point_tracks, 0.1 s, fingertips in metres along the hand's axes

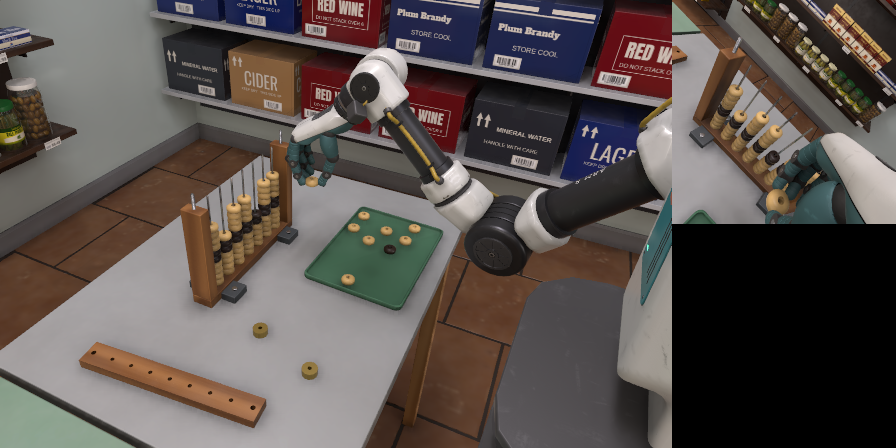R -42 -82 923, -4 82 56, -97 -16 16, 18, tips 15 30 124, 21 64 126, 4 63 124, -12 57 122, -28 60 109. Base. Camera 650, 4 -82 -57
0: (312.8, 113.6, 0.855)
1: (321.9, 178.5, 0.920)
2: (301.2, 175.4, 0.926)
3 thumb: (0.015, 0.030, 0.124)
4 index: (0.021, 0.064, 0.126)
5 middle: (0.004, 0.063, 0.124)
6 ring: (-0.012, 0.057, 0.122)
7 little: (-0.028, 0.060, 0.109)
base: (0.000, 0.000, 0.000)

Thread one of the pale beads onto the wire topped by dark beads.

0: (291.2, 86.7, 0.841)
1: (298.0, 153.8, 0.907)
2: (285.0, 152.4, 0.909)
3 thumb: (0.016, 0.037, 0.122)
4 index: (0.021, 0.057, 0.124)
5 middle: (0.005, 0.063, 0.125)
